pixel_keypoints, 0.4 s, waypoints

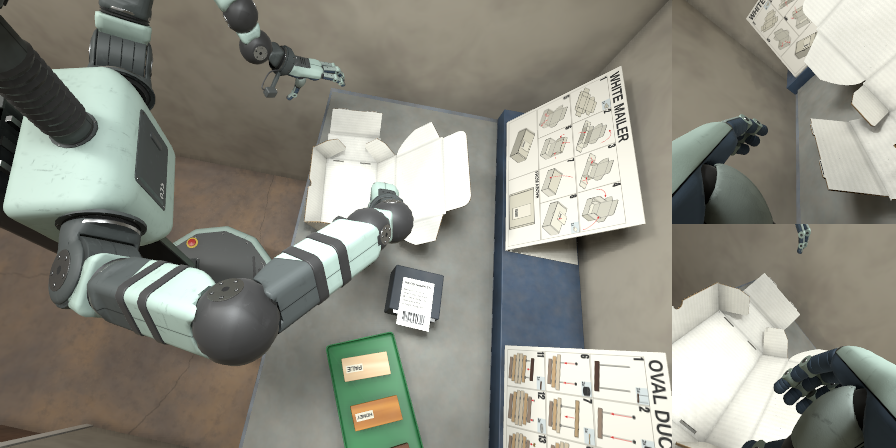R 81 -29 784, -6 37 92, 16 -91 38, 44, tips 13 11 105, 17 67 105, 3 68 105, -11 68 102. L -50 -339 944, 16 33 93, -97 25 8, 81, tips 13 31 89, 18 -110 90, 3 -110 91, -11 -111 88. Base. Camera 1744, 5 -38 -92

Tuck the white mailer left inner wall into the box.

R546438499534501497538457500t500500500i501500500m500500500r500500500 L468250499460311499497296499t500500500i500501501m500500500r500500500 B527482518
